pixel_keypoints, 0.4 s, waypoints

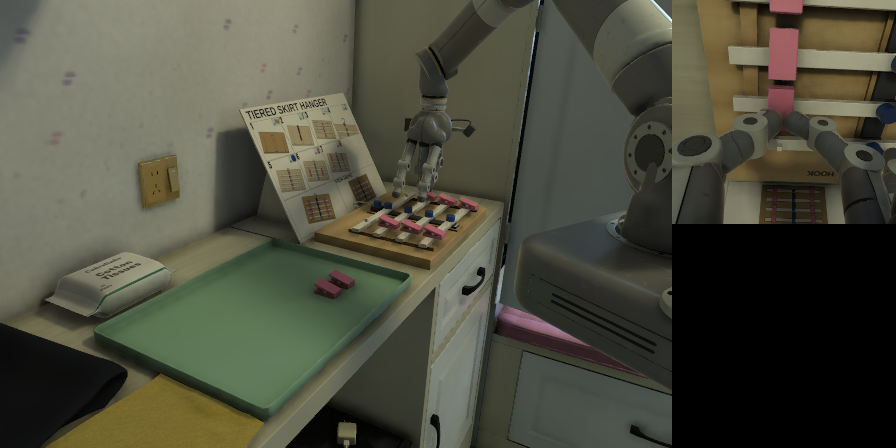R 219 -97 1261, -2 94 34, -51 29 -81, 1, tips 0 -14 176, 30 107 170, 0 11 179, -30 107 170. Base. Camera 418, 2 -94 -34

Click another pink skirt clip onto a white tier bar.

R593369502590441499587443504t500504499i500500500m500494498r500500500 B500500500
